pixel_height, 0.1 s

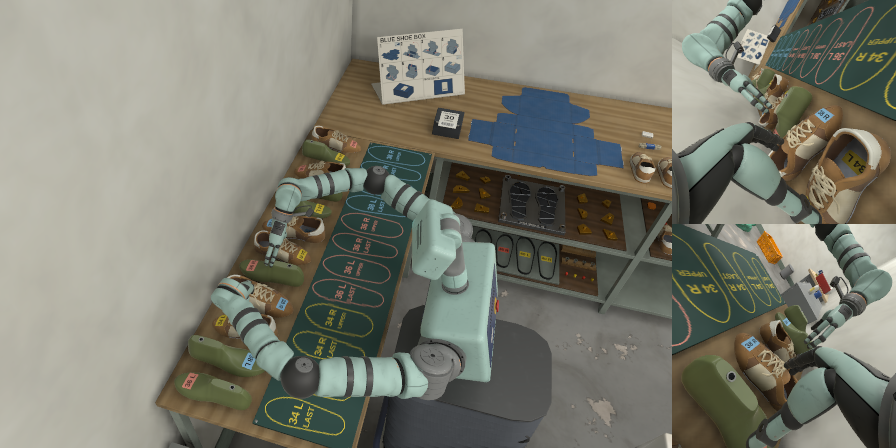R -179 1226 1068, -19 98 5, -27 0 -96, 81, tips 13 -11 103, 18 89 104, 4 89 105. L -253 1224 868, -20 98 5, -26 0 -97, 81, tips 13 10 103, 18 -89 104, 3 -90 105. Base. Camera 1348, 1 72 70, 100 -1 0

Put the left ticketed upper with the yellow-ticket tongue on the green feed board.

R273255102500500500487t500518504i500489503m500494501 L242307104500500499500i500500500m500500500
